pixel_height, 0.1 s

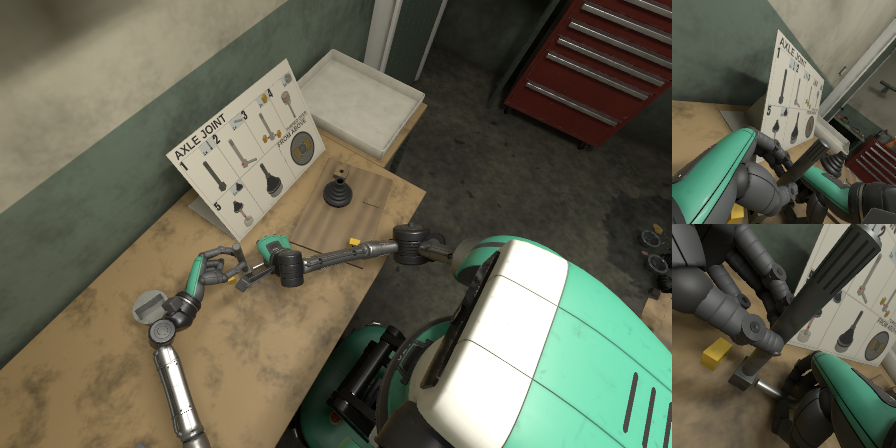R -102 865 327, -5 100 0, -46 -2 89, 1, tips 18 35 106, 19 57 107, 6 45 63, -10 42 56, -22 42 51. L -164 767 294, 84 29 45, 46 3 -89, 12, tips 15 -31 124, 23 -59 125, 6 -58 125, -10 -43 56, -22 -42 51. Base. Camera 867, 8 88 46, 100 -9 0

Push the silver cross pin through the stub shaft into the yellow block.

R267261003499502502499t501505498i500496498m500500500r500500500l501500500 L238258099500500500488t501481494i499510496m500508496r500501501l500500500 B500500500
